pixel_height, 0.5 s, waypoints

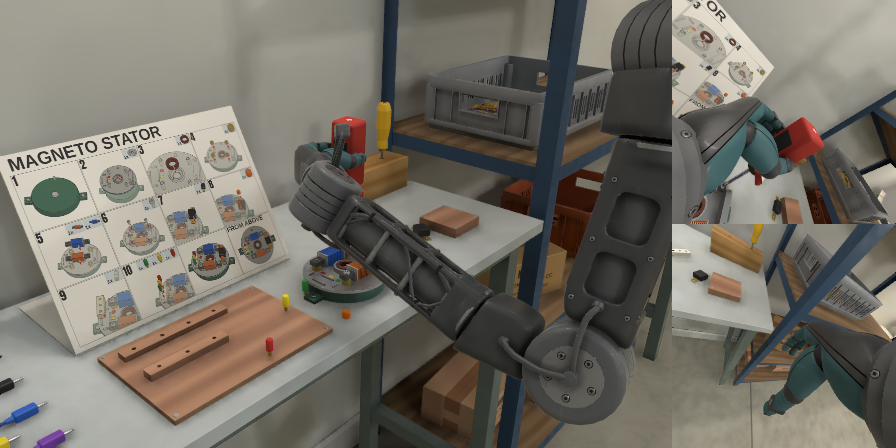R 505 421 1030, 0 100 0, -27 0 96, 86, tips 15 -4 125, 24 97 125, 6 98 125, -10 40 66. L 19 318 979, 59 11 80, 81 -5 -59, 35, tips 10 -23 123, 20 -72 125, 4 -74 126, -12 -76 122. Base. Camera 529, 0 41 91, 100 -1 0

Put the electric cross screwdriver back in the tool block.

R628201109500500500499t500500500i501500500m500500500r500500500 L346150215500500500485t507455479i500525492m500514496r500506499 B500500500
